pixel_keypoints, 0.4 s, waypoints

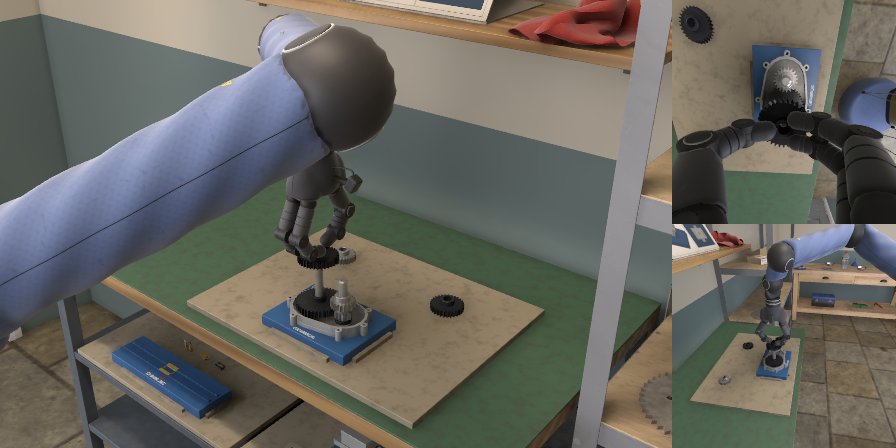R -29 43 1341, 1 89 46, -66 35 -66, 13, tips 0 -21 159, 15 13 160, -15 16 161. Base. Camera 1659, -1 -89 -45

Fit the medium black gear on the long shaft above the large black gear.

R480450504486543501478549507t500514491i500490494m500487492 B500500500
